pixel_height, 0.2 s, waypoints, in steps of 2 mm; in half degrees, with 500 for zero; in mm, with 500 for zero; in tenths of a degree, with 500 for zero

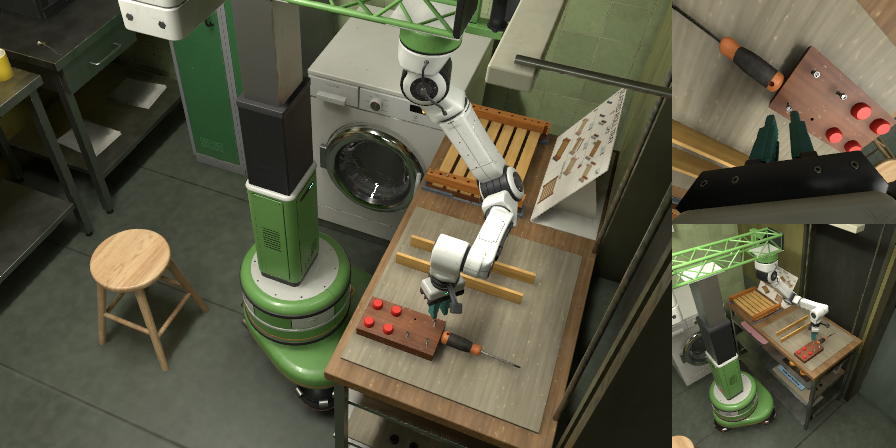R 247 1362 963, 0 100 1, -93 0 -38, 20. Base. Camera 2311, -1 73 68, 100 1 0

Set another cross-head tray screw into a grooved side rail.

R436315470498500500500 B500500500
